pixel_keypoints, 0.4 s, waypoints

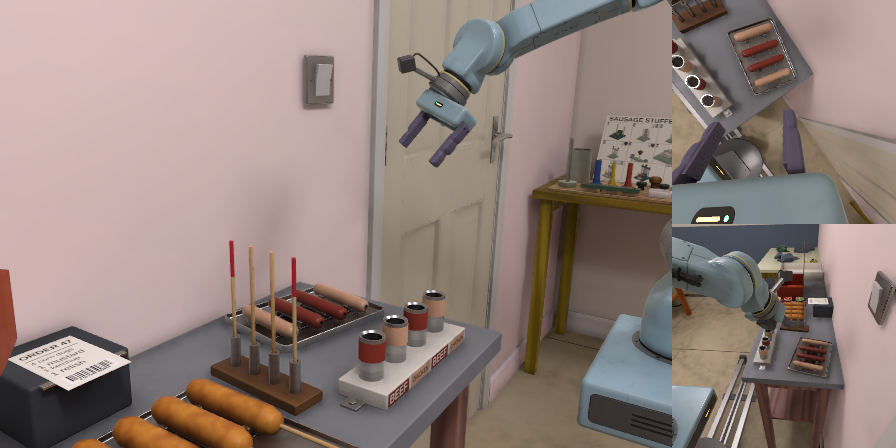R 121 -138 998, -63 77 7, -49 -47 74, 72. Base. Camera 386, 1 -97 -24

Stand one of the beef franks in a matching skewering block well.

R581314459524389448511366467 B500500500
